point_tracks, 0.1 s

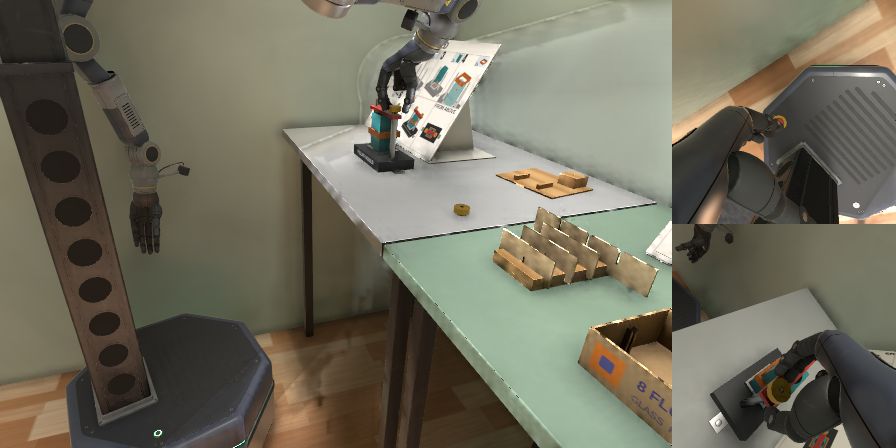R 132 -260 927, -1 90 43, -68 -32 66, 35, tips 15 22 124, 23 72 125, 7 72 125, -10 40 66, -22 39 59. L -487 47 1141, 25 92 -31, 41 -39 -83, 96, tips 15 12 123, 21 -106 124, 4 -106 125, -13 -107 122, -28 -104 102. Base. Camera 1109, 1 -90 -43
0: (399.4, 45.1, 0.875)
1: (405.2, 106.2, 0.909)
2: (385.7, 102.7, 0.945)
3: (0.015, 0.022, 0.124)
4: (0.023, 0.072, 0.125)
5: (0.007, 0.072, 0.125)
6: (-0.010, 0.040, 0.066)
7: (-0.022, 0.039, 0.059)
10: (149.7, 200.5, 1.179)
11: (155.8, 232.5, 1.093)
12: (153.4, 247.9, 1.189)
13: (0.015, 0.012, 0.123)
14: (0.021, -0.106, 0.124)
15: (0.004, -0.106, 0.125)
16: (-0.013, -0.107, 0.122)
17: (-0.028, -0.104, 0.102)
base: (0.000, 0.000, 0.000)

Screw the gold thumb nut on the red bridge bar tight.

0: (399.6, 44.7, 0.875)
1: (405.2, 105.0, 0.917)
2: (385.7, 102.9, 0.937)
3: (0.015, 0.027, 0.124)
4: (0.023, 0.067, 0.125)
5: (0.007, 0.067, 0.125)
6: (-0.010, 0.041, 0.066)
10: (149.6, 200.5, 1.179)
11: (155.6, 232.5, 1.093)
12: (153.3, 247.9, 1.189)
